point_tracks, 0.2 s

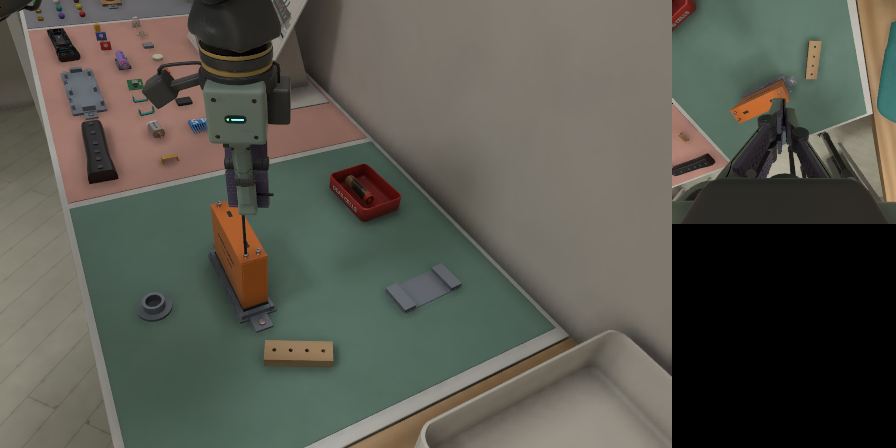R -96 -29 558, -5 75 66, 5 66 -75, 2. Base. Camera 551, 9 -74 -66
0: (239.1, 95.7, 0.478)
1: (247.7, 190.3, 0.566)
2: (246.0, 202.8, 0.550)
base: (0.000, 0.000, 0.000)

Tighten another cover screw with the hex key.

0: (239.1, 96.4, 0.479)
1: (247.6, 191.2, 0.566)
2: (246.0, 202.7, 0.551)
